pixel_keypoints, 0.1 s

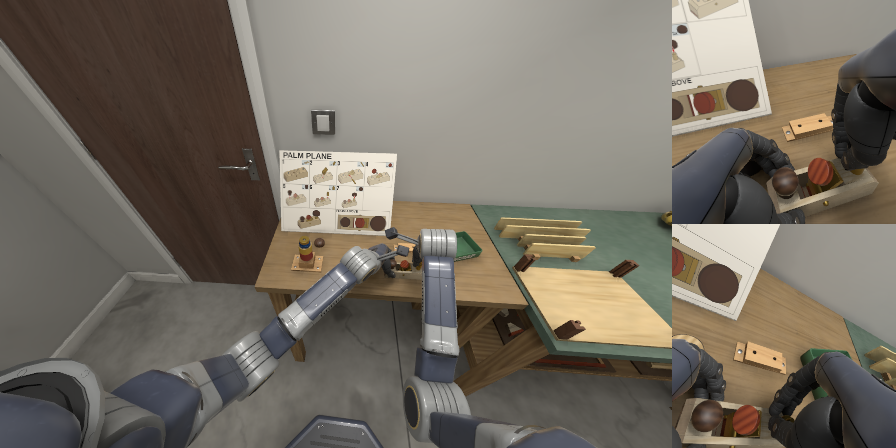R 252 118 699, 0 72 69, 44 -62 65, 1, tips 17 40 123, 23 51 124, 7 60 125, -9 40 59, -21 40 53. L 178 141 721, 53 63 57, -3 69 -72, 32, tips 15 -23 124, 24 -69 125, 7 -70 125, -10 -43 56, -22 -42 51. Base. Head 6 43. Camera 625, 0 -73 -68

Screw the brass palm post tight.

R590516501579562494580550505t499494500i500503500m500505500r500500500l500500500 L537533503554572511553557496t503467489i498517495m499515495r500500500l500500500 B500500500 E500500
